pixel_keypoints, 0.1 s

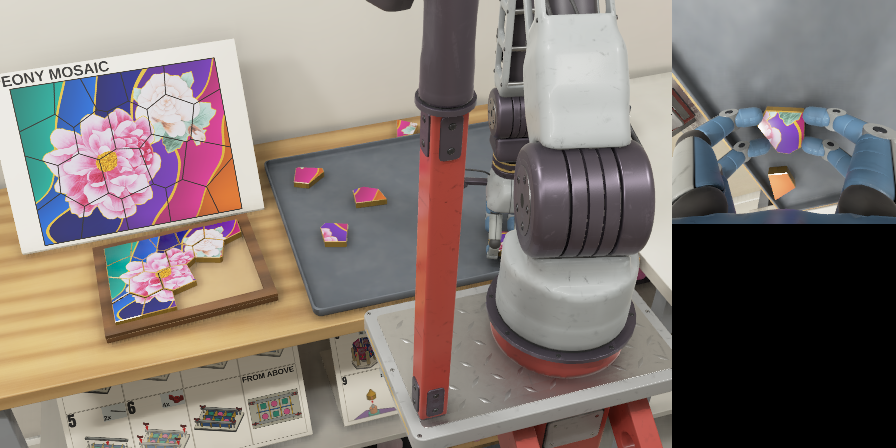R 275 31 1360, 3 78 63, 11 -63 77, 39, tips 19 -28 131, 18 27 131, -18 27 130, -18 -23 131. Base. Camera 903, -4 -78 -63

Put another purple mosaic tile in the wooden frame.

R671433496665533501664508492t500506498i500491497m500492497r500509495 B500500500
